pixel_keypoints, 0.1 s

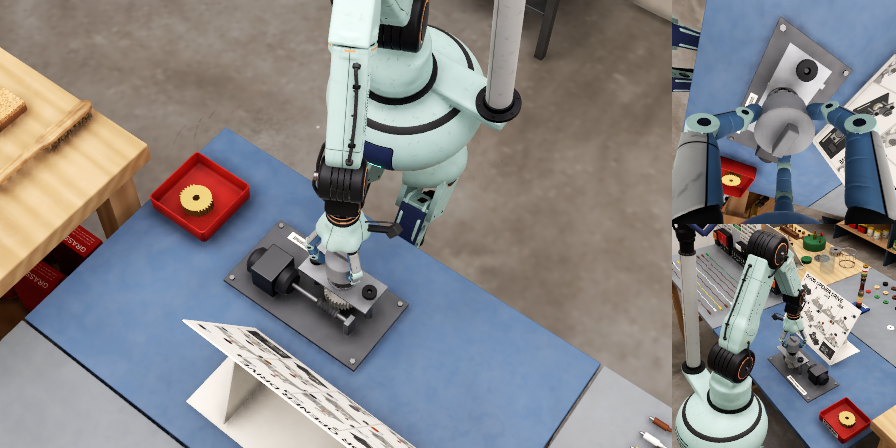R 13 66 1814, 1 55 83, -61 67 -43, 57, tips 0 -36 145, 31 18 145, -32 19 145. Base. Camera 1711, 0 -55 -84

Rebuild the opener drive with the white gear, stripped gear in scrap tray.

R507505508517541506497575509t500533485i458478475m542476474 B500500500
